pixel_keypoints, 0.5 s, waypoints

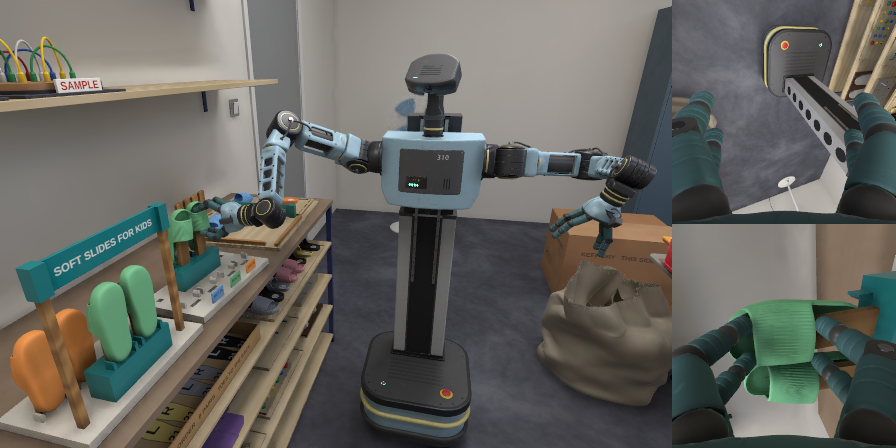R -380 -12 1149, -92 8 39, 17 96 22, 51, tips 19 -34 131, 19 34 131, -19 33 131, -19 -34 131. L 671 45 1101, -31 78 54, -92 -38 3, 112, tips 19 66 131, 19 -66 131, -19 -66 131, -19 66 131. Base. Camera 594, -2 -93 -37

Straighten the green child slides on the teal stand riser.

R398484492361478492368505494t500501500i500497499m500497500r500503499 L767471500716509500761536500 B500500500
